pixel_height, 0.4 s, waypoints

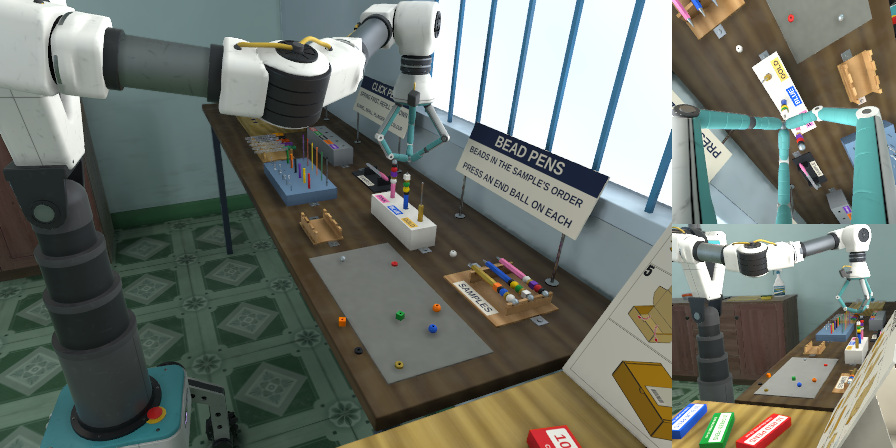R 156 366 960, 0 100 0, -78 0 63, 6, tips 0 -10 167, 8 5 167, -8 5 167. Base. Camera 506, 0 46 89, 100 0 0

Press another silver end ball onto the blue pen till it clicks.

R407170135500500500494t500502499i496499498m503498498 B500500500
